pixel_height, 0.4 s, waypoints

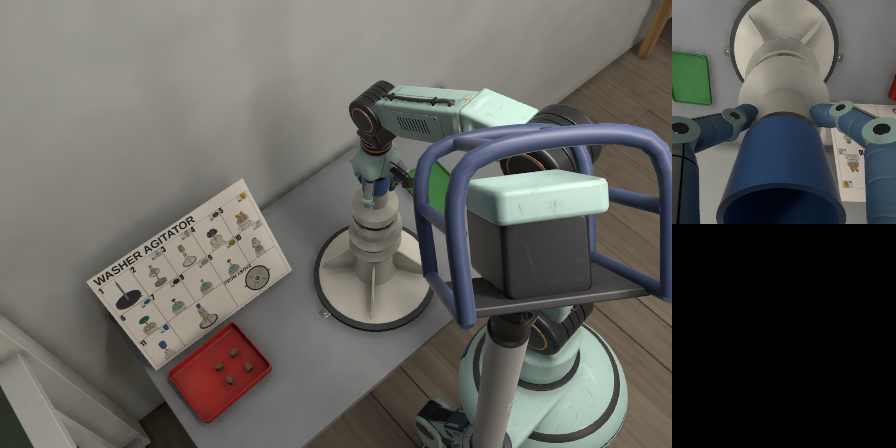R 30 1081 740, -1 100 1, -98 0 -21, 48, tips 0 -32 145, 27 16 146, -28 17 146. Base. Camera 1463, -4 85 52, 100 5 0

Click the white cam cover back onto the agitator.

R374191372500500500486t500529486i464479478m535478477
